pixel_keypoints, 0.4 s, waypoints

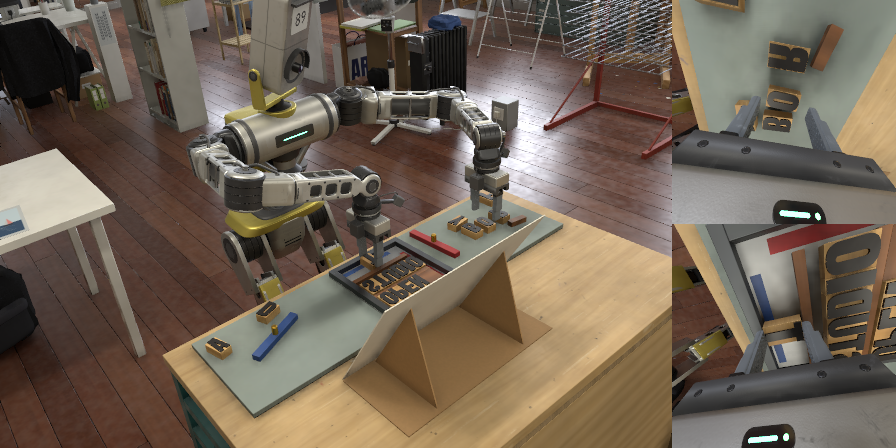R 86 80 1529, 10 86 51, 60 36 -71, 50. L 393 -36 1625, 10 86 50, 55 37 -75, 64. Base. Camera 904, -10 -86 -51

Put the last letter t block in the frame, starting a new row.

R534490494530545492546559496 L648431509 B500500500
